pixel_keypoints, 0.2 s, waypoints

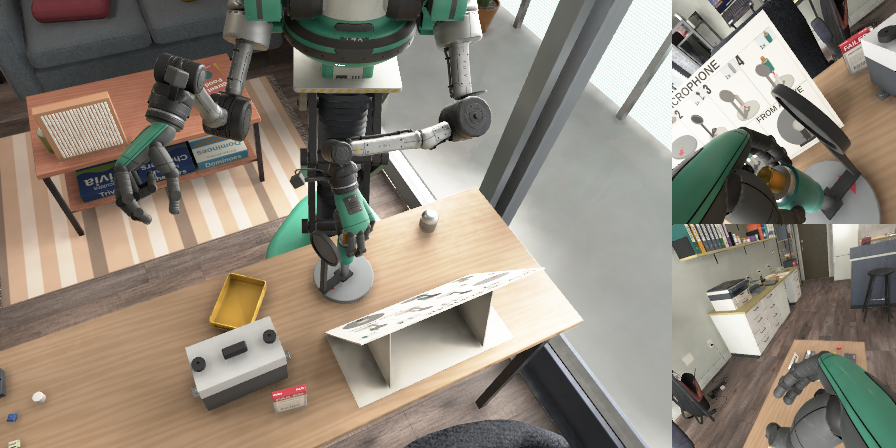R -276 -21 765, 31 94 14, -89 34 -31, 27, tips 15 26 125, 24 67 126, 7 68 126, -10 40 66, -21 39 59. L 25 43 1151, -5 60 80, -45 -73 51, 42, tips 15 -18 125, 23 -76 125, 6 -75 126, -10 -40 66, -21 -39 60. Base. Camera 1109, 4 -59 -80

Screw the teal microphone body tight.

R295368500340470501307487499t500500500m500501500r500500500l500500500 L513479500506514497514537504t500495499i500503500m500505499r500500500l500500500 B500500500
